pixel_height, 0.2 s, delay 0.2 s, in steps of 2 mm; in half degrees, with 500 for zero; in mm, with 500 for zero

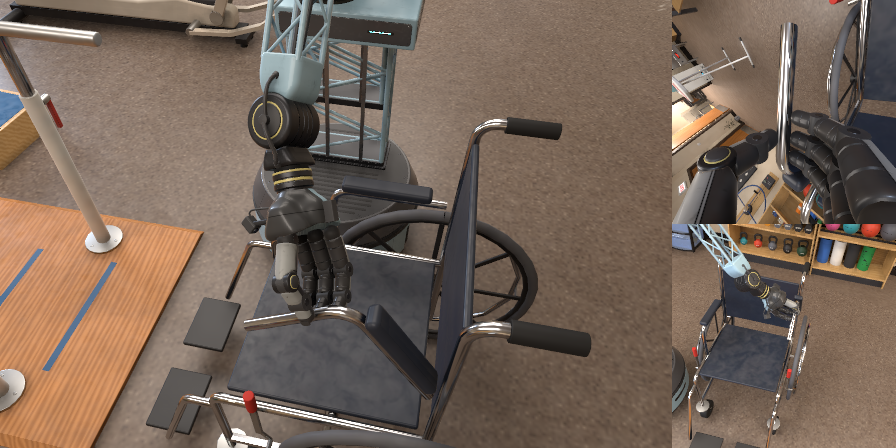R -34 646 415, 16 65 -74, 51 59 63, 14, tips 0 -19 175, 30 17 178, 0 18 178, -30 18 178. Camera 1523, 0 74 67, 100 0 0

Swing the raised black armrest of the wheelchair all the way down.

R281327401492500463487t500521491i500488496m500488496r500487495
